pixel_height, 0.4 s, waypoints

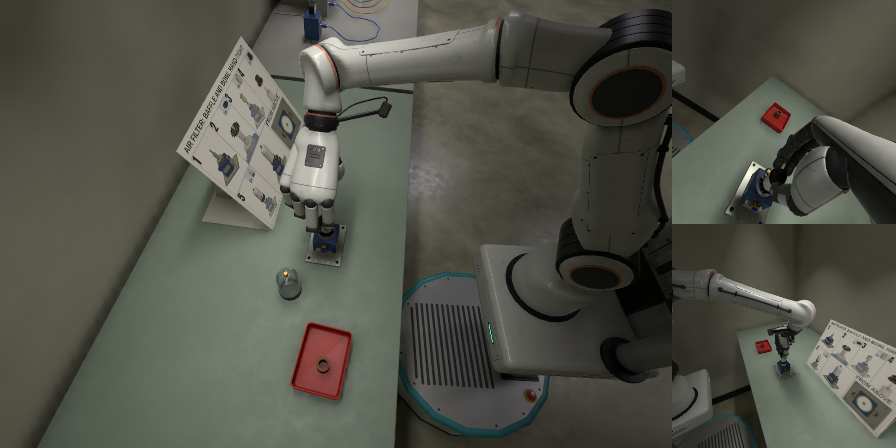R -14 590 389, 2 100 -1, -21 -1 -98, 20, tips 21 44 177, 34 85 178, 9 86 179, -14 57 94, -30 56 84. Base. Camera 722, 1 85 53, 100 -1 0

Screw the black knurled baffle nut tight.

R325215131501575501484t501510498i500499500m500497498r500500494l500501495 B501500500
